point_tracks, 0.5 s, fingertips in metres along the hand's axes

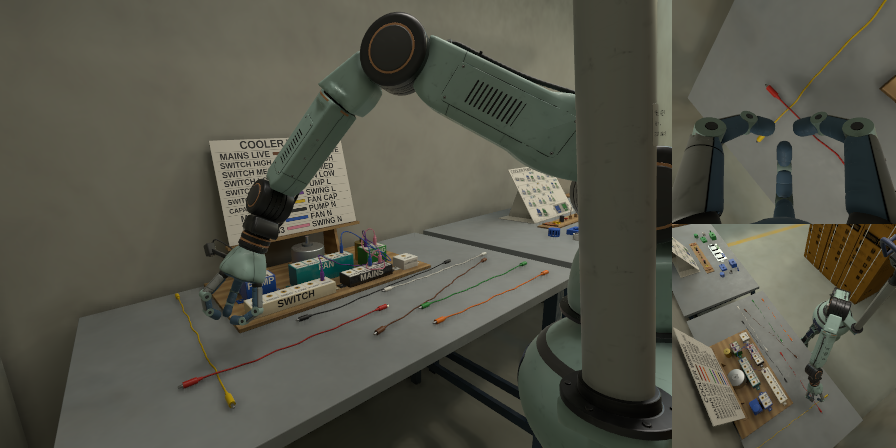R -221 189 671, -36 93 -2, 66 27 70, 23, tips 0 -20 133, 17 10 133, -16 10 133. Base. Camera 1227, -6 -97 -22
0: (245.6, 261.7, 0.674)
1: (213.8, 317.6, 0.656)
2: (233.1, 319.2, 0.686)
3 thumb: (0.000, -0.020, 0.133)
4 index: (0.017, 0.010, 0.133)
5 middle: (-0.016, 0.010, 0.133)
base: (0.000, 0.000, 0.000)

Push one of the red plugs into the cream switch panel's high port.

0: (225.0, 293.8, 0.661)
1: (191.9, 351.8, 0.642)
2: (213.8, 353.7, 0.667)
